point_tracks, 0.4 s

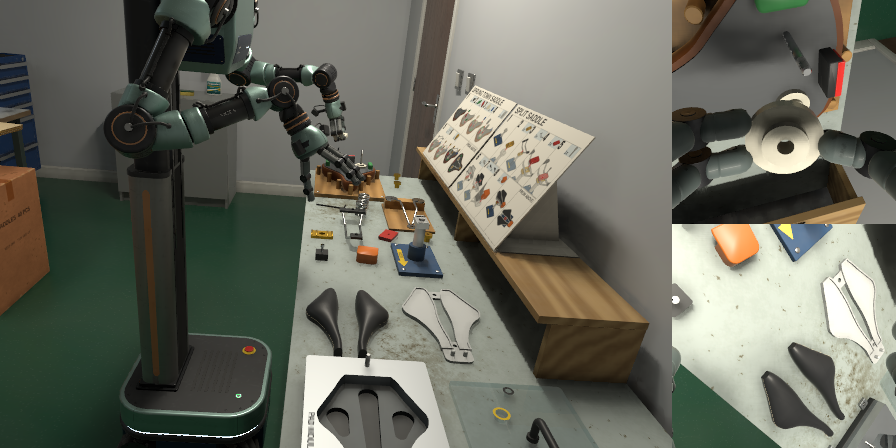R -7 -85 1139, 48 84 24, 73 -24 -63, 126, tips 0 -75 146, 12 74 147, -12 74 147. L 24 -317 1823, 26 81 53, 14 -57 81, 36, tips 0 28 130, 12 -26 130, -12 -25 130. Base. Camera 557, 9 -92 -38
0: (305.9, 139.5, 1.110)
1: (309.4, 194.5, 1.185)
2: (356.1, 176.3, 1.092)
3: (0.000, -0.075, 0.146)
4: (0.012, 0.074, 0.147)
5: (-0.012, 0.074, 0.147)
10: (332.8, 106.1, 1.760)
11: (342.4, 133.4, 1.846)
12: (340.4, 140.0, 1.801)
13: (0.000, 0.028, 0.130)
14: (0.012, -0.026, 0.130)
15: (-0.012, -0.025, 0.130)
base: (0.000, 0.000, 0.000)

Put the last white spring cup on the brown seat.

0: (306.2, 139.7, 1.110)
1: (309.7, 194.7, 1.185)
2: (356.4, 176.4, 1.093)
10: (339.5, 106.7, 1.793)
11: (338.5, 137.2, 1.866)
12: (340.2, 140.6, 1.830)
13: (0.000, 0.024, 0.128)
14: (0.012, -0.023, 0.129)
15: (-0.012, -0.023, 0.130)
